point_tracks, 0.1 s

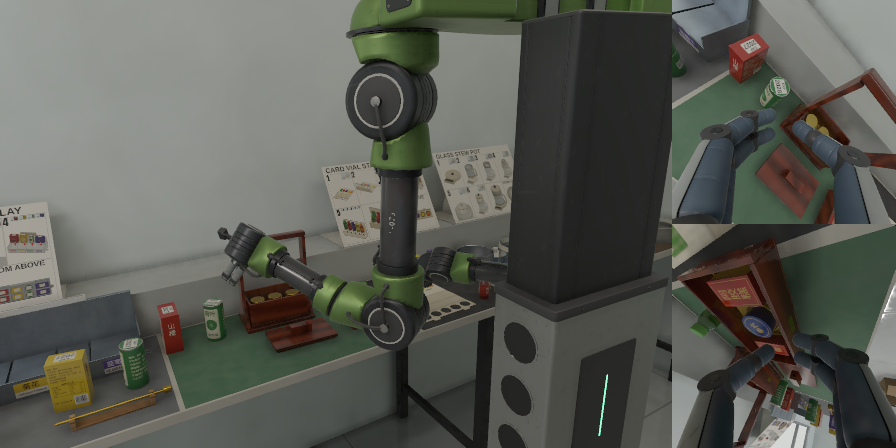R 138 223 1339, -54 72 44, 22 62 -76, 20, tips 0 -19 146, 12 18 147, -12 18 147. L -254 123 1182, -43 54 72, 41 -59 69, 18, tips 0 18 145, 12 -17 147, -12 -16 146. Base. Camera 664, -4 -96 -27
0: (408.1, 272.2, 1.287)
1: (380.9, 295.2, 1.354)
2: (385.0, 305.5, 1.324)
3: (0.000, -0.019, 0.146)
4: (0.012, 0.018, 0.147)
5: (-0.012, 0.018, 0.147)
10: (249.3, 247.4, 1.096)
11: (239.2, 266.4, 1.195)
12: (231.0, 276.2, 1.169)
13: (0.000, 0.018, 0.145)
14: (0.012, -0.017, 0.147)
15: (-0.012, -0.016, 0.146)
base: (0.000, 0.000, 0.000)

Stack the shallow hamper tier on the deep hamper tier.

0: (406.2, 279.2, 1.295)
1: (379.2, 301.9, 1.362)
2: (383.3, 312.3, 1.331)
3: (0.000, -0.019, 0.145)
5: (-0.012, 0.019, 0.147)
10: (249.2, 247.5, 1.096)
11: (239.1, 266.4, 1.195)
12: (230.8, 276.3, 1.169)
14: (0.012, -0.017, 0.146)
15: (-0.012, -0.017, 0.146)
